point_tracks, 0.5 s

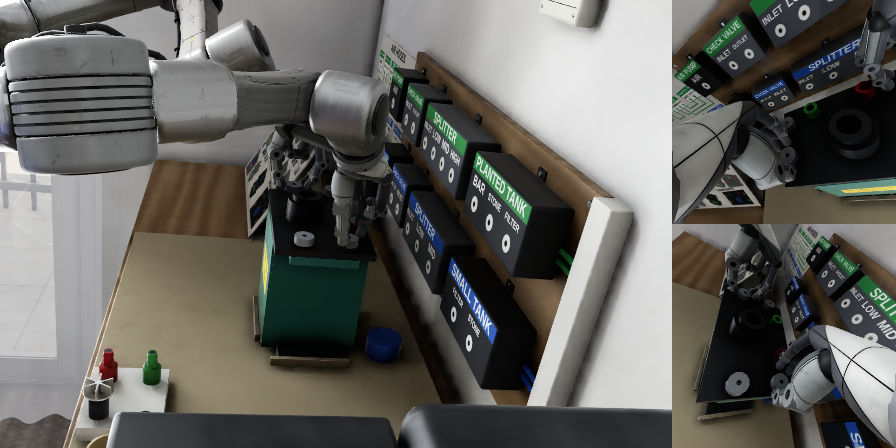R 19 13 957, -13 91 39, 38 -32 87, 30, tips 15 27 134, 26 73 135, 7 74 135, -11 44 70. L -69 -71 1116, -14 91 39, -88 6 -47, 29, tips 15 -28 134, 25 -73 135, 6 -73 135, -11 -44 71. Base. Camera 623, 14 -90 -40
0: (360.4, 152.1, 0.909)
1: (341.7, 238.1, 0.935)
2: (354.5, 226.5, 0.978)
3: (0.015, 0.027, 0.134)
4: (0.026, 0.073, 0.135)
5: (0.007, 0.074, 0.135)
6: (-0.011, 0.044, 0.070)
10: (302.4, 110.0, 1.069)
11: (280.0, 180.8, 1.105)
12: (306.7, 179.8, 1.127)
13: (0.015, -0.028, 0.134)
14: (0.025, -0.073, 0.135)
15: (0.006, -0.073, 0.135)
16: (-0.011, -0.044, 0.071)
base: (0.000, 0.000, 0.000)

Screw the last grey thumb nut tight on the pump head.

0: (361.9, 155.8, 0.908)
1: (358.0, 242.7, 0.939)
2: (339.0, 227.9, 0.975)
3: (0.015, 0.028, 0.135)
6: (-0.011, 0.044, 0.071)
10: (303.2, 112.8, 1.068)
11: (291.4, 187.7, 1.094)
12: (296.6, 177.8, 1.139)
14: (0.025, -0.074, 0.135)
